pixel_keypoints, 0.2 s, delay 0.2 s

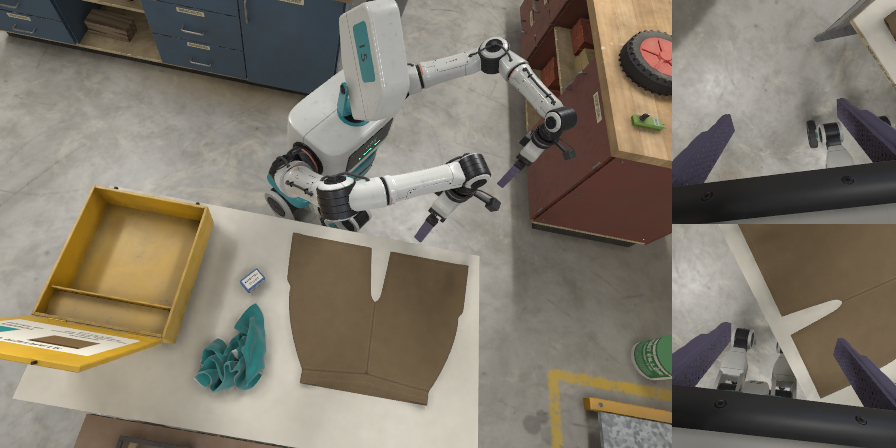R 271 -10 1125, -11 41 90, -67 64 -37, 128. L 581 -176 1342, -11 41 90, -67 65 -37, 128. Base. Camera 1330, 11 -41 -90

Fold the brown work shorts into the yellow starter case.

R610478497607490490584528503 L692395494665438502681413487 B500500500
